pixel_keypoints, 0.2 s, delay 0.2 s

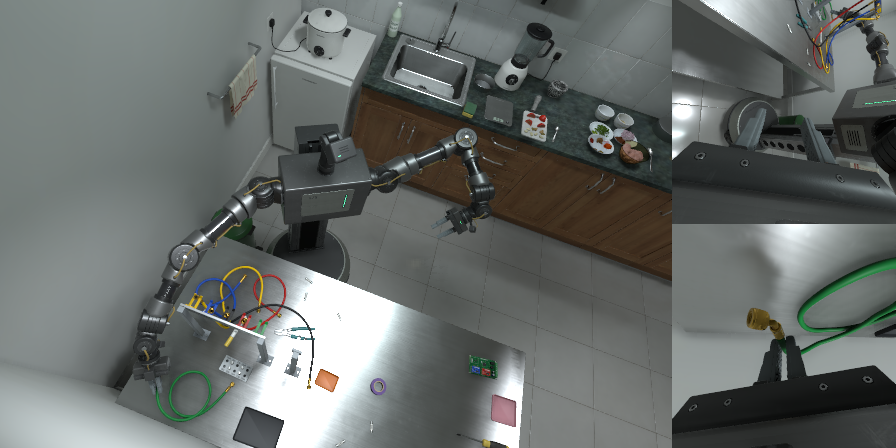R -648 600 1323, 3 95 32, 97 -11 22, 8. L 449 32 1624, -84 48 25, -54 -73 -42, 50. Base. Camera 1575, 12 -48 -87

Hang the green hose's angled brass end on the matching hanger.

R299688438303739423310736424 L624490500 B500500500
